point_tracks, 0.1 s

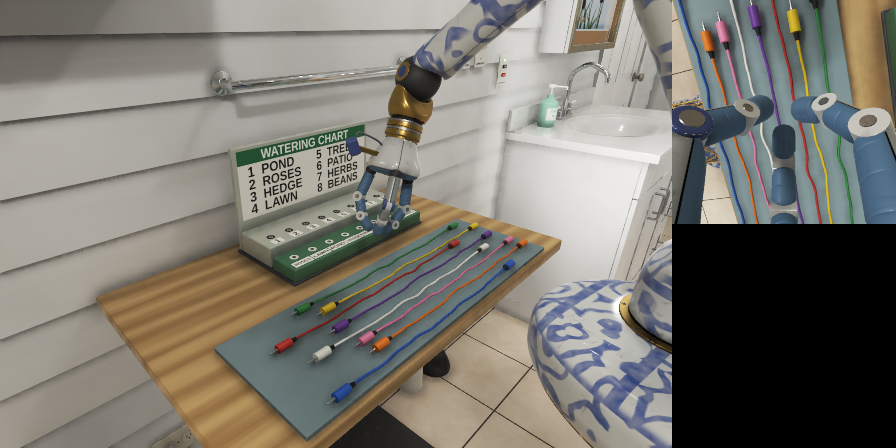R 70 4 715, -26 96 10, -3 -11 99, 15, tips 0 -17 146, 13 7 145, -13 7 145. Base. Camera 446, -1 -91 -42
0: (395.5, 156.0, 0.703)
1: (377.7, 226.5, 0.698)
2: (375.0, 224.0, 0.733)
3: (0.000, -0.017, 0.146)
4: (0.013, 0.007, 0.145)
5: (-0.013, 0.007, 0.145)
base: (0.000, 0.000, 0.000)

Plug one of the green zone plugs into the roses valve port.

0: (384.3, 163.0, 0.708)
1: (362.6, 231.8, 0.696)
2: (363.3, 230.4, 0.736)
3: (0.000, -0.018, 0.146)
4: (0.016, 0.009, 0.146)
5: (-0.016, 0.009, 0.146)
